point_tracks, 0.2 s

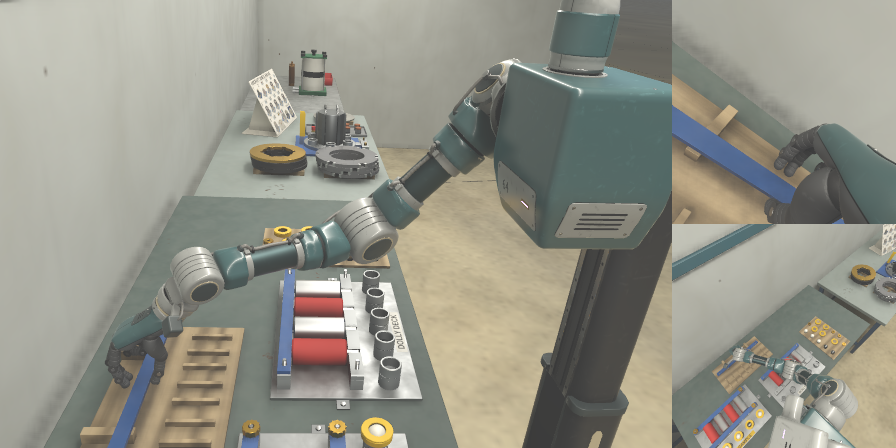R -335 263 920, -5 90 42, -100 -2 -7, 32, tips 15 23 124, 24 70 126, 7 70 126, -10 40 66, -21 39 60. Base. Camera 693, 5 -90 -42
0: (131.9, 318.3, 0.869)
1: (155.1, 376.4, 0.922)
2: (124.1, 376.2, 0.918)
3: (0.015, 0.023, 0.124)
4: (0.024, 0.070, 0.126)
5: (0.007, 0.070, 0.126)
6: (-0.010, 0.040, 0.066)
7: (-0.021, 0.039, 0.060)
base: (0.000, 0.000, 0.000)

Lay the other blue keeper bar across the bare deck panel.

0: (132.2, 322.7, 0.873)
1: (152.0, 380.3, 0.925)
2: (127.7, 380.2, 0.922)
3: (0.015, 0.028, 0.124)
4: (0.024, 0.065, 0.126)
5: (0.007, 0.065, 0.126)
7: (-0.021, 0.039, 0.059)
